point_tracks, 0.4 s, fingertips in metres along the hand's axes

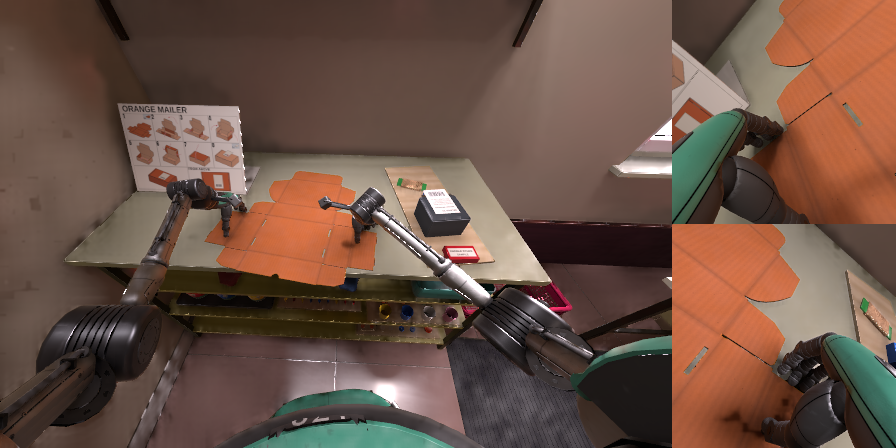R 71 28 704, -2 72 69, 21 -67 71, 47, tips 15 17 124, 22 82 126, 4 77 125, -12 77 122, -28 79 109. L -332 -11 737, -8 71 70, -16 69 -71, 96, tips 15 12 123, 21 -106 124, 4 -110 125, -13 -107 122, -28 -104 102. Base. Head -7 44. Camera 549, 1 -68 -73
0: (361.7, 201.6, 0.621)
1: (356.2, 239.5, 0.680)
2: (359.1, 224.6, 0.728)
3 thumb: (0.015, 0.017, 0.124)
4 index: (0.022, 0.082, 0.126)
5 middle: (0.004, 0.077, 0.125)
6 ring: (-0.012, 0.077, 0.122)
7 little: (-0.028, 0.079, 0.109)
10: (224.2, 190.2, 0.653)
11: (225.0, 232.3, 0.696)
12: (242.0, 208.4, 0.778)
13 thumb: (0.015, 0.012, 0.123)
14 index: (0.021, -0.106, 0.124)
15 middle: (0.004, -0.110, 0.125)
16 ring: (-0.013, -0.107, 0.122)
17 little: (-0.028, -0.104, 0.102)
base: (0.000, 0.000, 0.000)
head: (-0.121, 0.760)

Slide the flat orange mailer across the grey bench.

0: (364.6, 210.9, 0.604)
1: (360.1, 249.2, 0.662)
2: (360.9, 234.1, 0.708)
4 index: (0.021, 0.073, 0.126)
7 little: (-0.027, 0.079, 0.109)
10: (217.3, 205.8, 0.610)
11: (220.1, 250.4, 0.650)
12: (235.7, 223.0, 0.734)
15 middle: (0.004, -0.105, 0.127)
